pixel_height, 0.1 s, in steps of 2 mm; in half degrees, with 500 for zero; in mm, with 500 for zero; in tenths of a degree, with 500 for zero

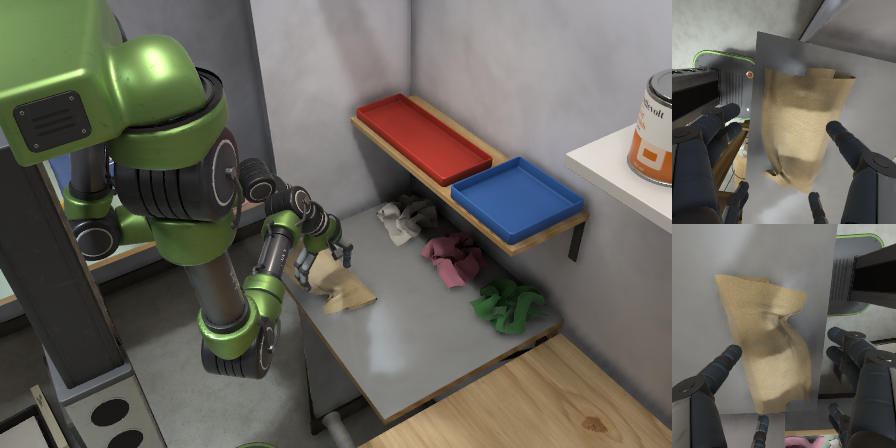R -92 1024 1050, -1 100 0, -85 -1 -53, 95, tips 0 -56 146, 12 55 147, -12 55 147. L -170 1024 1153, 0 100 0, 81 0 58, 94, tips 0 56 146, 12 -55 147, -12 -55 147. Base. Camera 1997, -4 64 77, 100 7 0

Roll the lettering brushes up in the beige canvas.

R333269485500500499501t500500500i500500500m500500500 L302241485500500499500t500499500i500500500m500500500 B500500500
